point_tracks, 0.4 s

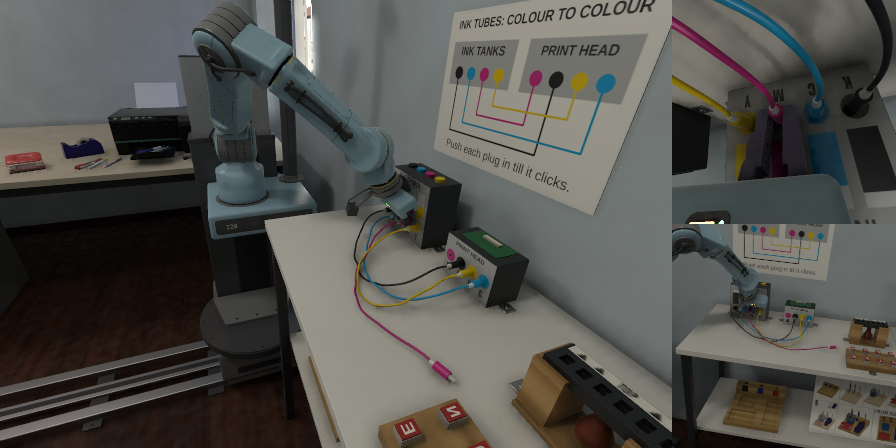R 154 -15 769, 45 70 55, -34 -44 83, 11. Camera 388, 2 -89 -46
0: (381.6, 176.5, 0.703)
1: (404.2, 219.3, 0.756)
2: (397.4, 213.7, 0.782)

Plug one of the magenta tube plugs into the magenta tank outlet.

0: (381.3, 176.5, 0.703)
1: (405.8, 220.8, 0.750)
2: (395.8, 212.4, 0.789)
